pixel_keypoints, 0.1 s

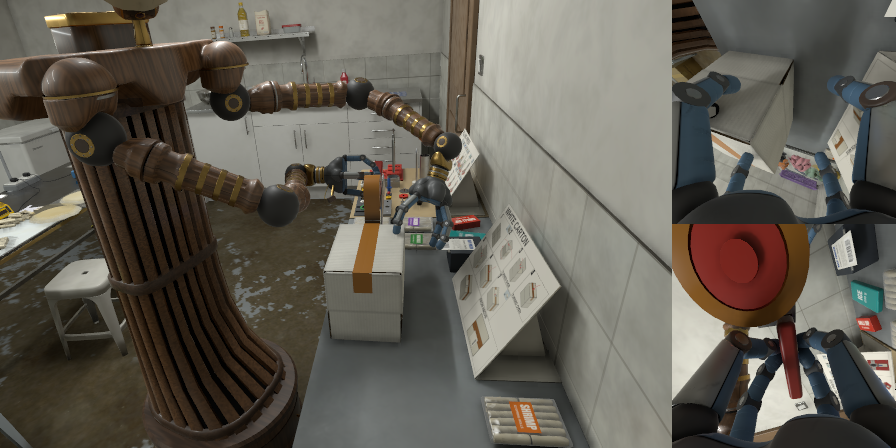R 139 -166 1433, 98 2 -18, 18 -14 97, 11, tips 0 -15 174, 28 4 180, 21 15 171, -9 -4 170. L 240 35 1274, -33 94 3, 72 23 66, 160, tips 0 90 179, 90 0 179, 0 -90 179, -90 0 179. Base. Camera 1544, -7 -90 -43

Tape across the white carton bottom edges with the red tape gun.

R505425500540425502540426495t496516489i456484469m490470478r524518480 L591460500594525498561509506t500500500i500500500m500510502r500500500 B500500500
